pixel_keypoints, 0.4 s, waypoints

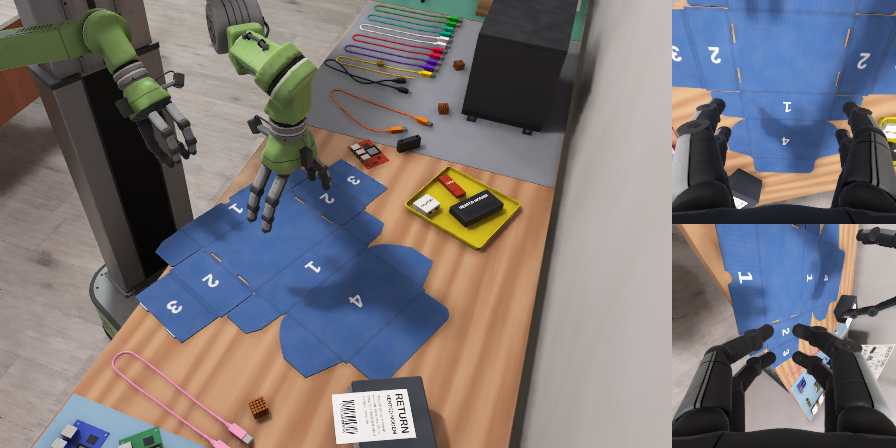R -296 -132 1122, 49 85 20, 55 -12 -83, 20, tips 18 -18 147, 18 17 146, -18 18 146, -18 -18 146. L -81 -44 1054, -3 70 72, 68 -51 53, 126, tips 18 74 147, 18 -74 147, -18 -74 147, -18 74 147. Base. Camera 891, 3 -69 -72

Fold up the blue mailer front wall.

R306313498338400500345392496t500500500i500500500m500500500r500501500 L449384497480433498422495498 B500500499
